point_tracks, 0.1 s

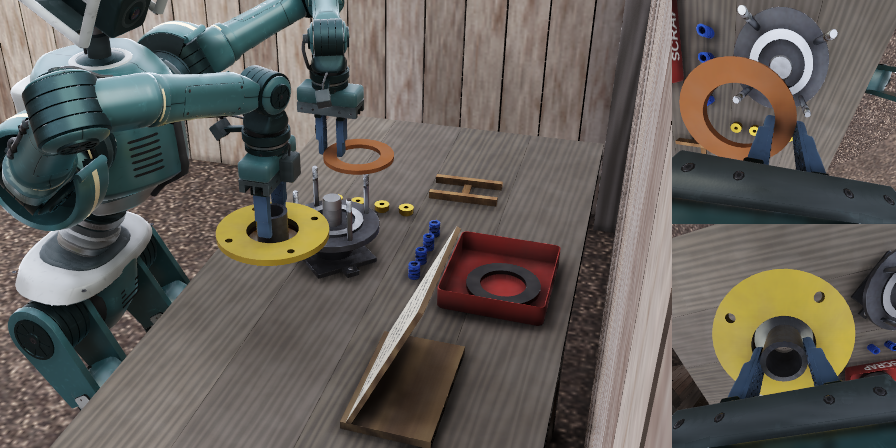R -96 -6 1337, 2 86 51, 33 -49 81, 46. L -7 -139 1615, 3 85 52, -94 -15 31, 24. Base. Camera 898, -3 -86 -51
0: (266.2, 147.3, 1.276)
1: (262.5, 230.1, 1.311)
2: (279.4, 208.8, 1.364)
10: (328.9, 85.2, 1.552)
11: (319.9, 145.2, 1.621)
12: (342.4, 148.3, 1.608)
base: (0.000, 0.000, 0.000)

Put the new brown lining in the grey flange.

0: (265.2, 142.5, 1.273)
1: (263.0, 224.0, 1.311)
2: (277.5, 206.0, 1.357)
10: (307.2, 93.9, 1.529)
11: (301.0, 155.3, 1.595)
12: (319.1, 157.7, 1.584)
